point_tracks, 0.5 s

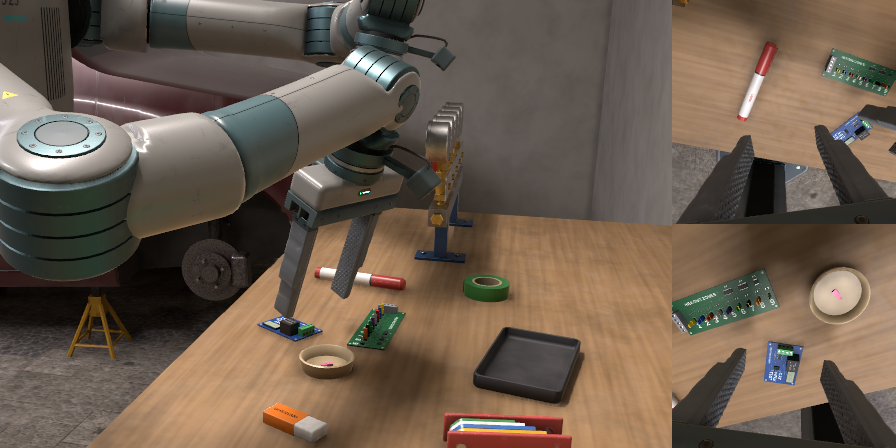R -25 82 884, -26 84 47, -70 17 -69, 80. L 16 -47 1016, -22 95 21, 17 25 -95, 66. Camera 1202, 1 -97 -25
0: (340.5, 205.4, 0.827)
1: (343.7, 283.4, 0.918)
2: (281.7, 303.8, 0.850)
10: (367.2, 99.5, 0.990)
11: (352.9, 194.6, 0.975)
12: (341.4, 181.5, 1.057)

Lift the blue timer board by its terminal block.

0: (340.2, 219.2, 0.831)
1: (331.1, 299.9, 0.907)
2: (295.4, 312.1, 0.867)
10: (367.3, 99.4, 0.990)
11: (353.0, 194.6, 0.975)
12: (341.4, 181.4, 1.057)
